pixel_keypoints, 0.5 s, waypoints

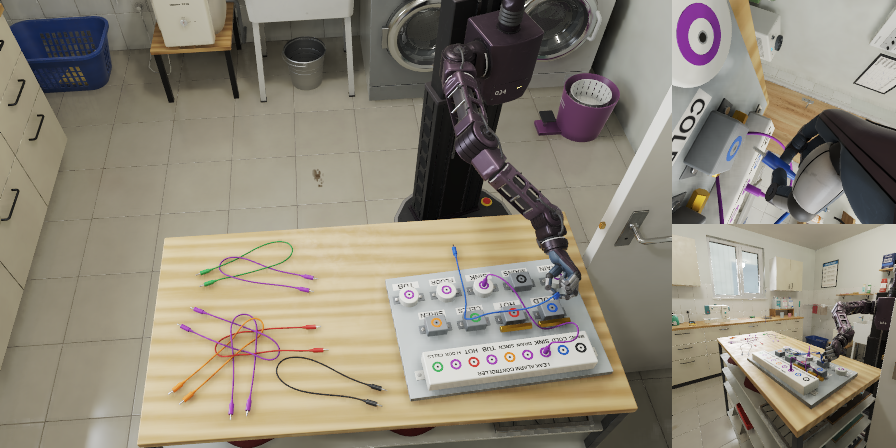R 548 183 1518, -44 89 -12, 86 38 -34, 1, tips 15 29 91, 15 48 92, 5 38 53, -8 36 47, -18 35 42. Base. Camera 1427, -3 -61 -79

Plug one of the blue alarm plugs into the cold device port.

R736557508713617502718620504t500507497i501493496m500500500r500500500l501499501 B500500500
